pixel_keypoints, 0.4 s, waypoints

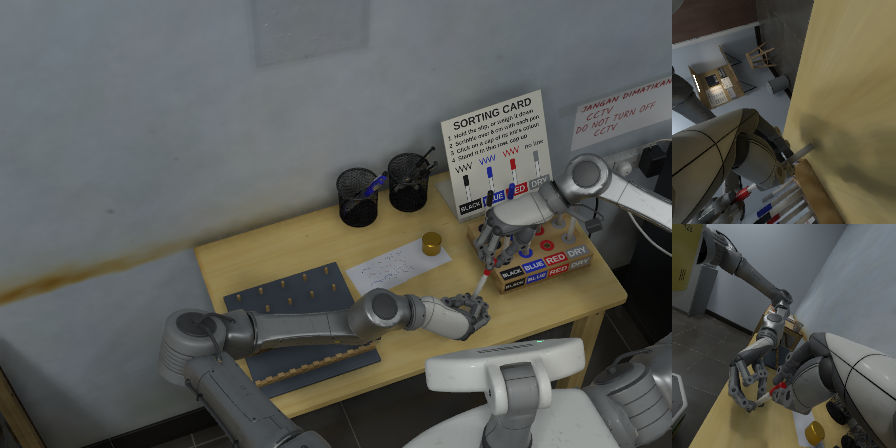R 291 68 1809, -28 74 61, -94 -7 -34, 2, tips 17 40 134, 26 59 135, 7 57 134, -11 47 60. L 257 148 1873, 52 -41 75, -79 -56 25, 4, tips 17 -42 133, 25 -63 135, 7 -62 135, -11 -40 65. Base. Camera 1602, -3 -63 -77

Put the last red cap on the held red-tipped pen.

R679488504656559504649558505t497509497i498493497m500497499r500499500 L605660500628609500637618500t505475489i498514495m499514493r500500500 B500500500
